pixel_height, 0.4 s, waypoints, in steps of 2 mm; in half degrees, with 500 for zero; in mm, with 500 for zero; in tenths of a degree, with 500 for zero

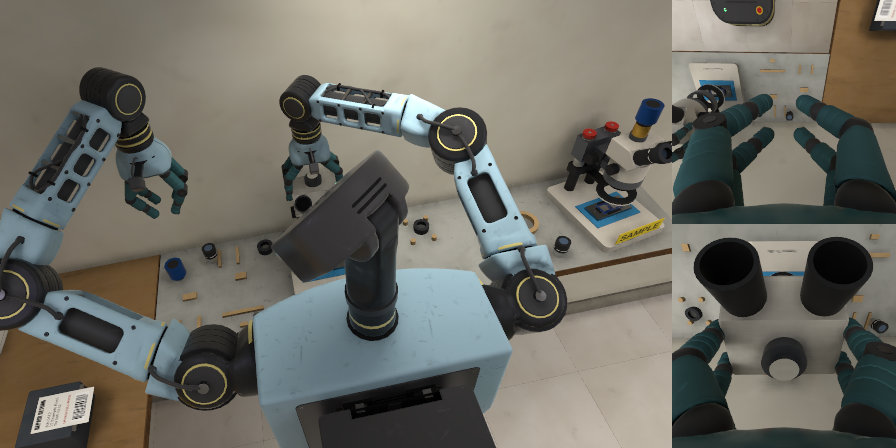R -104 722 792, -1 100 0, -98 -1 -19, 98, tips 18 -57 132, 19 57 132, -19 57 132, -19 -57 132. L -351 582 615, 0 100 0, -98 0 -19, 20, tips 18 18 131, 19 -18 131, -19 -18 131, -19 18 131. Base. Camera 1875, -6 73 68, 100 8 0

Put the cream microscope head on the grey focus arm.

R314185575500500500485t500538500i500439491m500439491r500558494 L164202647500500500501t500500500i500500500m500500500r500500500 B500500500
